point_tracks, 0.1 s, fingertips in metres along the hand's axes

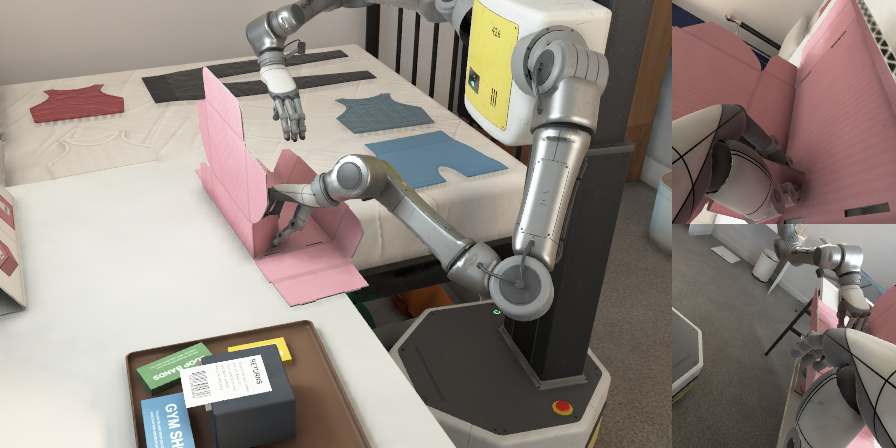R -111 -226 1819, 1 89 45, 33 42 -84, 104, tips 7 -28 125, 25 130 123, 6 130 123, -11 131 119. L -122 27 1480, -45 84 31, 73 55 -41, 0, tips 17 -44 133, 24 -57 135, 5 -57 135, -11 -58 130. Base. Camera 1578, 1 -86 -51
0: (285.8, 77.7, 1.765)
1: (280.8, 119.3, 1.872)
2: (295.6, 135.9, 1.767)
3 thumb: (0.007, -0.028, 0.125)
4 index: (0.025, 0.130, 0.123)
5 middle: (0.006, 0.130, 0.123)
6 ring: (-0.011, 0.131, 0.119)
10: (298.8, 183.7, 1.443)
11: (275.1, 239.9, 1.476)
12: (267.8, 234.1, 1.484)
13 thumb: (0.017, -0.044, 0.133)
14 index: (0.024, -0.057, 0.135)
15 middle: (0.005, -0.057, 0.135)
16 ring: (-0.011, -0.058, 0.130)
base: (0.000, 0.000, 0.000)

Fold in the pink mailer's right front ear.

0: (287.6, 94.6, 1.773)
1: (281.8, 135.7, 1.878)
2: (299.2, 152.1, 1.775)
3 thumb: (0.007, -0.029, 0.124)
5 middle: (0.006, 0.130, 0.124)
10: (298.4, 186.9, 1.446)
11: (275.1, 242.8, 1.480)
12: (267.9, 237.0, 1.488)
13 thumb: (0.010, -0.069, 0.122)
14 index: (0.020, -0.037, 0.125)
15 middle: (0.006, -0.047, 0.129)
16 ring: (-0.011, -0.056, 0.129)
